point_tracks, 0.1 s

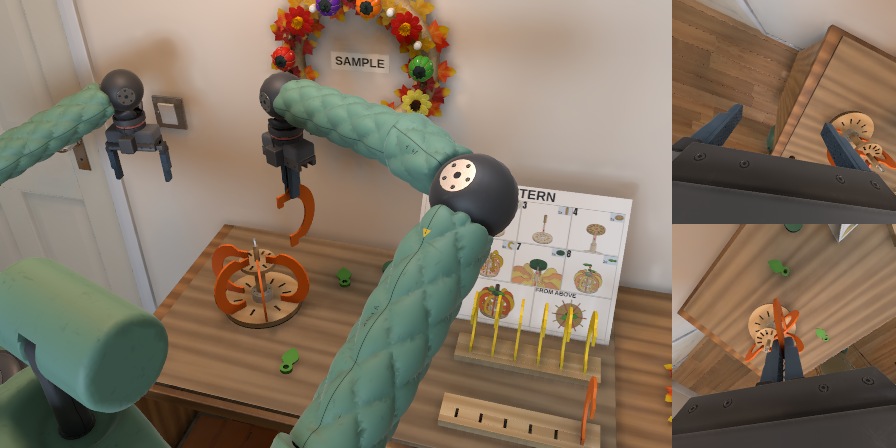R -90 -68 1364, 5 83 56, 68 38 -62, 4. L -445 -115 1535, 5 82 57, 98 6 -17, 110. Camera 1022, -5 -82 -57
0: (286.1, 137.1, 1.297)
1: (287.4, 187.6, 1.371)
2: (295.0, 191.8, 1.356)
10: (130.7, 126.4, 1.467)
11: (169.0, 174.6, 1.524)
12: (116.3, 172.2, 1.546)

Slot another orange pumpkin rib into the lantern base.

0: (270.7, 130.7, 1.318)
1: (273.8, 180.8, 1.392)
2: (279.7, 184.3, 1.380)
10: (130.7, 126.4, 1.467)
11: (169.0, 174.5, 1.524)
12: (116.4, 172.1, 1.546)
